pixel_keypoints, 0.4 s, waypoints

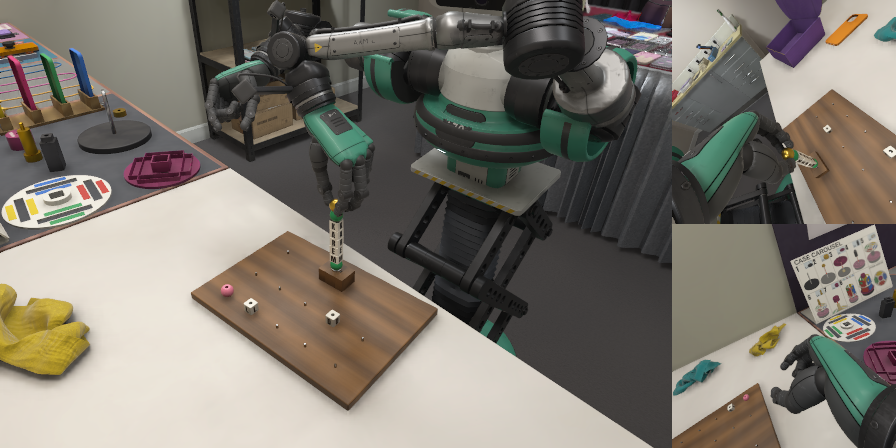R -182 -174 851, 5 94 -35, -100 3 -7, 18, tips 15 24 124, 15 70 125, 7 43 75, -10 40 66, -21 39 60. L 1 -33 731, -1 82 57, -71 -41 58, 13, tips 15 -32 125, 24 -60 126, 6 -60 125, -10 -40 65, -21 -39 59. Camera 557, 0 -82 -57

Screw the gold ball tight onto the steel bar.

R396264500408349500383349499t500500500i500500500m500500500r500500500l501500500 L501355500500460498499472502t500486496i498508497m500505497r500500495l501499496
